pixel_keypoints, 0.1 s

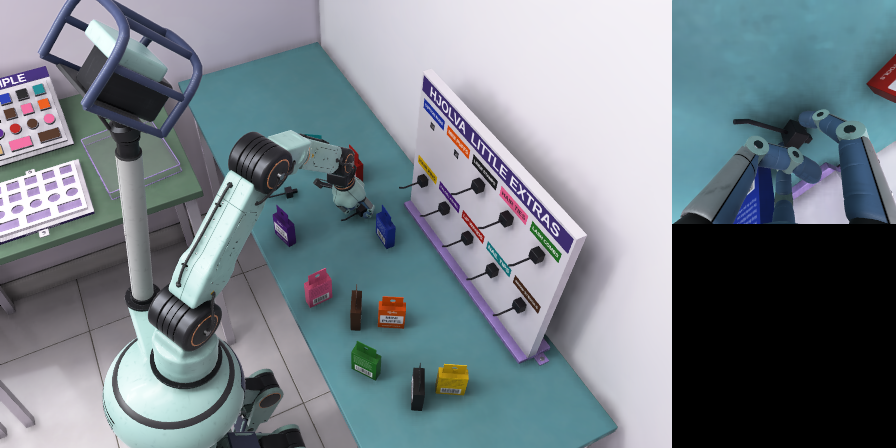R 58 -35 1852, 23 50 83, 78 -61 15, 41, tips 0 28 103, 25 14 147, -25 14 147. Base. Camera 2231, -2 -64 -76

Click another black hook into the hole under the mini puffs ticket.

R510446500512489500526472500i496498500m504498500 B500500500
